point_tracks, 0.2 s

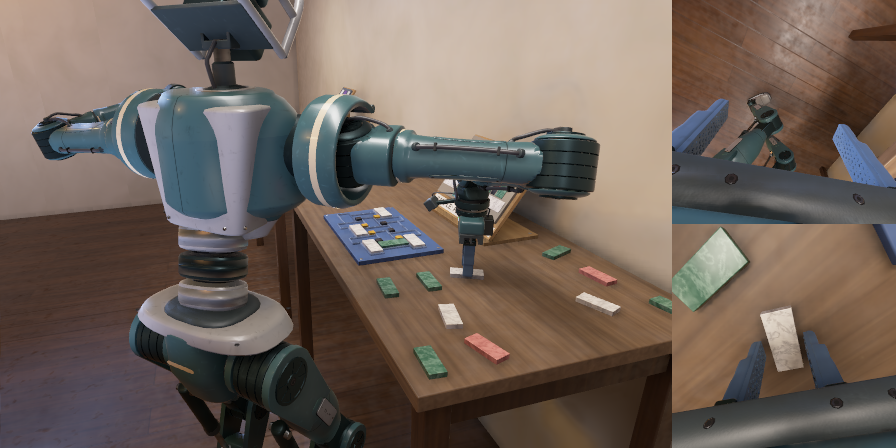R 283 90 1026, 3 93 36, 21 -36 91, 41. L -411 -140 1319, 2 93 36, 86 -20 46, 110. Base. Camera 485, -3 -93 -36
0: (470.2, 212.1, 0.983)
1: (466.9, 270.8, 0.999)
2: (465.8, 258.5, 1.054)
10: (180.6, 129.1, 1.275)
11: (209.8, 169.1, 1.349)
12: (162.6, 176.2, 1.289)
base: (0.000, 0.000, 0.000)

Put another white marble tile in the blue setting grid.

0: (470.0, 214.4, 0.985)
1: (466.6, 272.9, 1.001)
2: (465.7, 260.5, 1.056)
10: (180.5, 129.2, 1.275)
11: (209.7, 169.1, 1.349)
12: (162.5, 176.3, 1.289)
